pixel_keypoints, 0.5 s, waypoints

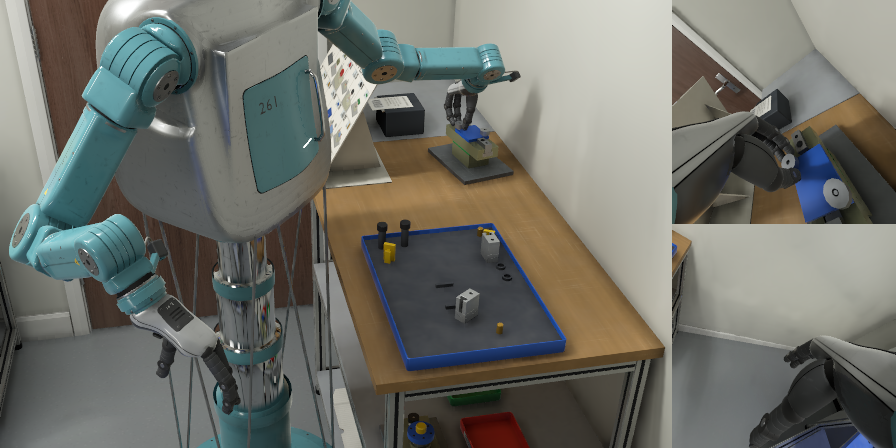R -188 217 1177, 1 85 52, 86 26 -44, 96, tips 15 -12 123, 21 106 124, 4 106 125. L 315 -258 2204, 1 85 52, 50 44 -74, 20, tips 15 -30 125, 24 -64 126, 6 -65 126. Base. Camera 1888, -1 -85 -52

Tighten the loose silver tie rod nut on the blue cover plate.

R352632500 L626280500621350503623345497t502479493i498512496m499509496
